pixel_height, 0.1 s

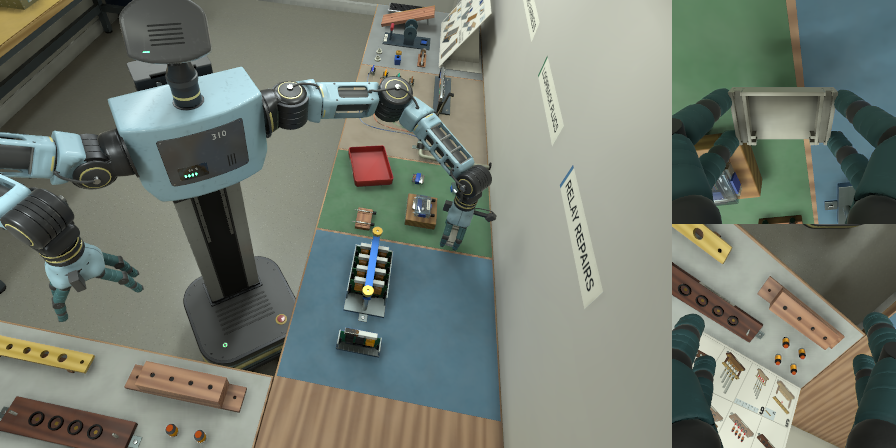R -413 720 393, 0 100 0, 88 0 47, 112, tips 19 -66 131, 19 66 131, -19 66 131, -19 -66 131. L 383 988 760, 0 100 0, -35 0 -94, 70, tips 19 42 131, 19 -44 131, -19 -44 131, -19 43 131. Base. Camera 1051, 3 78 62, 100 -4 0

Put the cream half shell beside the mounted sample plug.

R098292331 L455221052501486500485t500484499i500525497m500525497r500477498 B500500500
